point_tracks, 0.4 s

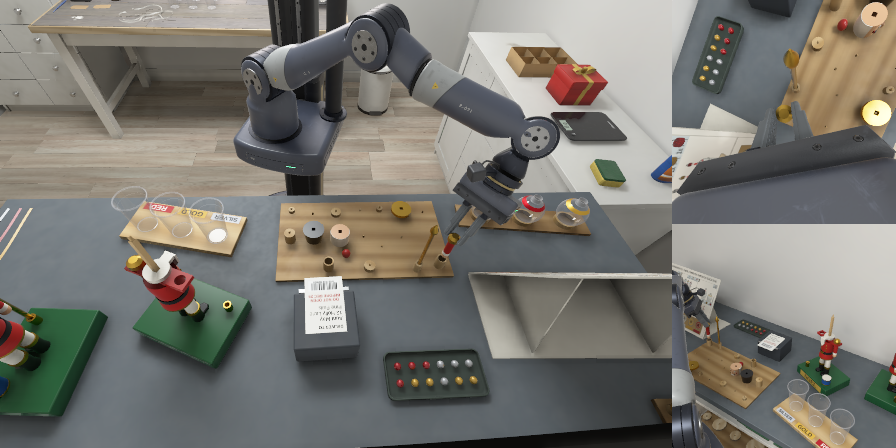R 249 22 669, -42 77 48, -64 -63 44, 23. Base. Camera 667, 3 -61 -79
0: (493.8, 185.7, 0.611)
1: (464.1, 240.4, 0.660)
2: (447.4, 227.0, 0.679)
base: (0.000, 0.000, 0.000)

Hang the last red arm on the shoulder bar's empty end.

0: (519.1, 143.8, 0.532)
1: (477.8, 205.5, 0.586)
2: (468.8, 198.9, 0.595)
